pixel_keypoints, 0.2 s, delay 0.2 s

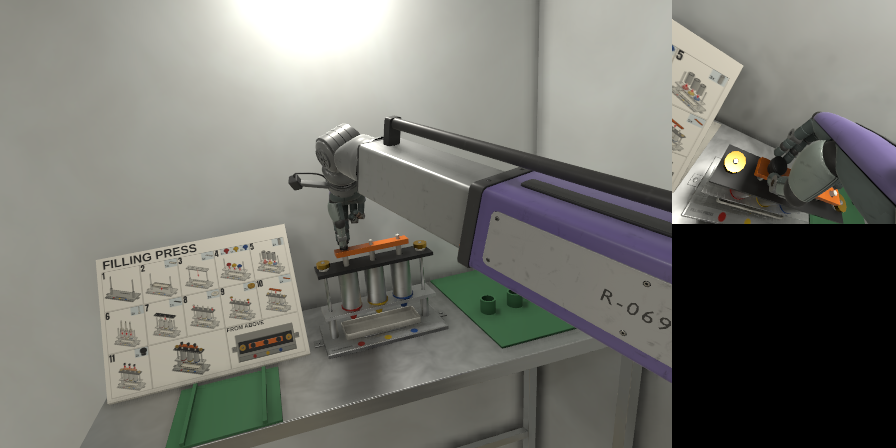R 15 31 794, 11 95 29, 1 -29 96, 21, tips 15 28 122, 24 64 123, 7 64 123, -8 29 65, -18 31 57. Base. Camera 1366, -14 -95 -29

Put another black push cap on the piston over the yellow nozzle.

R499424493505513483505501504t500492499i500510500m500510500r499502510l500501510 B500500500
